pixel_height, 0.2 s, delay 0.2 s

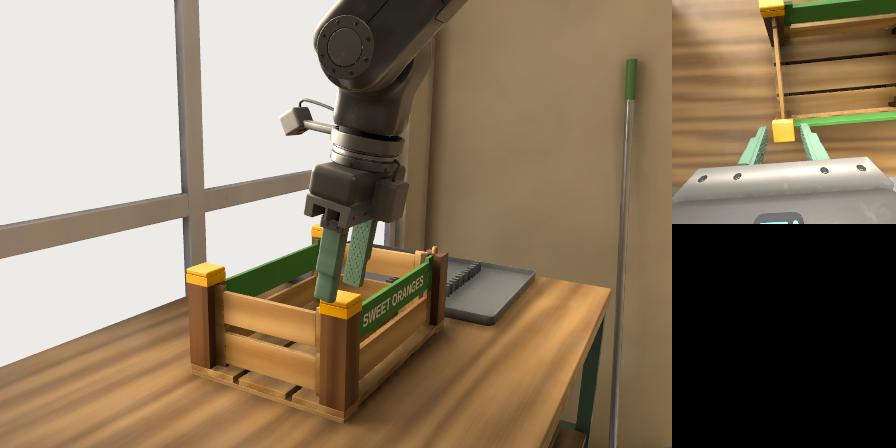R 9 184 562, -15 99 8, 50 0 87, 46. Base. Camera 331, 0 22 98, 100 -2 0

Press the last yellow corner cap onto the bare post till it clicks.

R347220199502511502500 B500500500
